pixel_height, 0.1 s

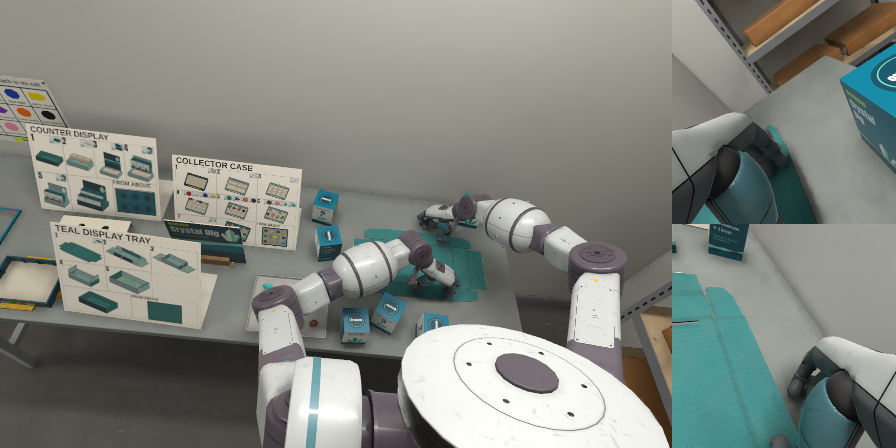R 481 1259 871, 6 98 -17, -58 17 80, 32, tips 23 22 136, 24 94 138, 8 54 93. L 446 1247 632, 1 100 1, -100 1 7, 87, tips 21 -4 153, 30 -112 155, 6 -111 155. Base. Camera 1269, 8 81 58, 100 -9 0

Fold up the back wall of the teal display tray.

R431234006500500500501t500500500i499500500m500500500 L430291008499500501498t501496501i499500500m499494501 B500500500
